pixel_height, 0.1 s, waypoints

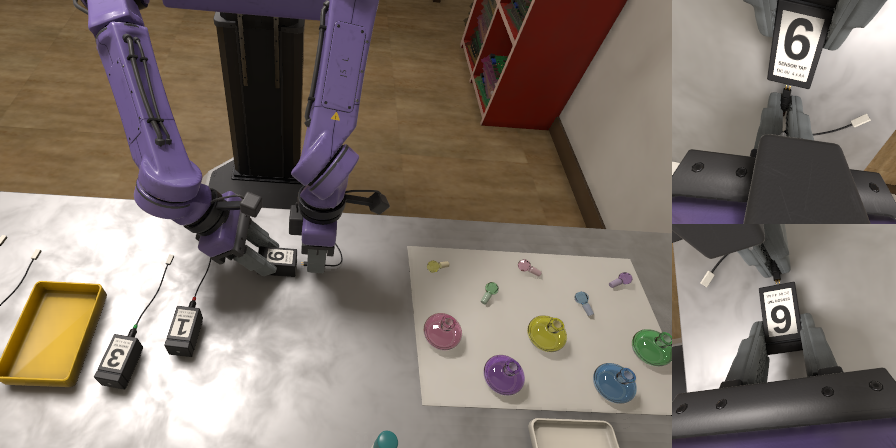R -61 653 419, 61 79 -2, -3 0 -100, 35. L 21 657 417, -1 99 -11, 4 11 99, 9. Camera 682, 6 80 60, 100 -8 0

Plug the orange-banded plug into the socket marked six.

R266256030500500500490 L316261025500499500491
